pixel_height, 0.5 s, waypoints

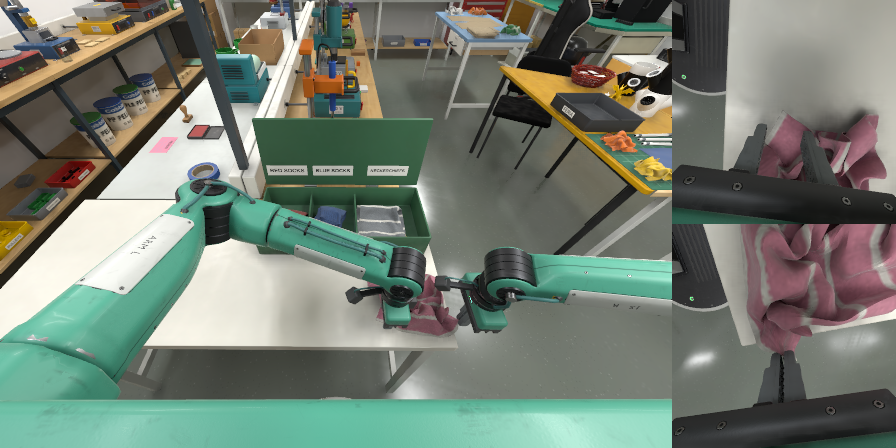R 296 597 227, 0 100 1, 2 -1 100, 2. L 122 614 244, 0 100 2, 1 -2 100, 39. Base. Head 0 49. Camera 634, 0 75 66, 100 0 0

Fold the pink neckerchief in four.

R462318037500500500503 L386314016 B500500500
